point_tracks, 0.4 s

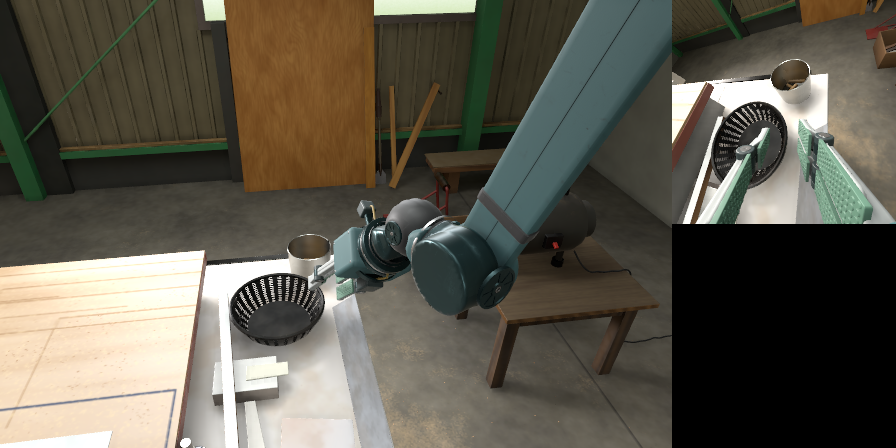R -13 113 937, -41 35 84, 91 11 40, 48. Camera 712, -1 -84 -55
0: (356.2, 263.4, 0.837)
1: (312.5, 279.6, 0.924)
2: (344.2, 281.9, 0.951)

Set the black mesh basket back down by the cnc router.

0: (373.3, 240.5, 0.789)
1: (309.1, 257.9, 0.864)
2: (373.1, 263.7, 0.917)
